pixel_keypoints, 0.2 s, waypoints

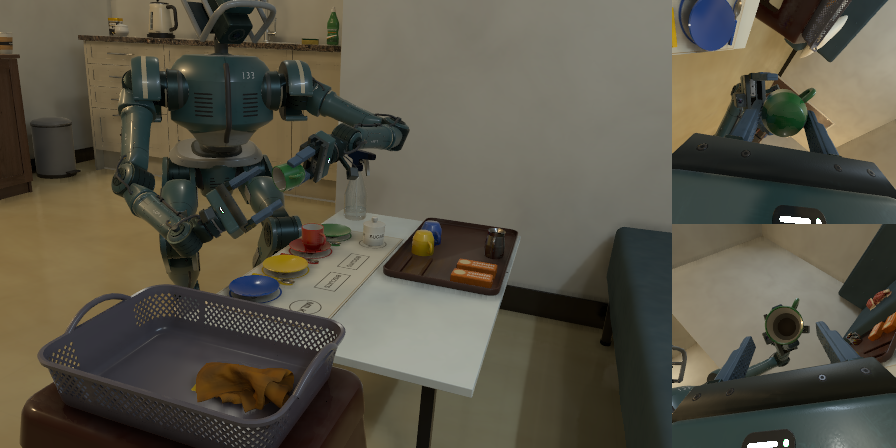R -155 -79 1252, 84 -54 9, 54 78 -31, 86. L -100 -112 1270, -60 48 -64, 19 -69 -70, 57. Base. Camera 543, 4 -95 -31

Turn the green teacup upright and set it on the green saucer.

R388485502 L488392500457406502453441498 B500500500
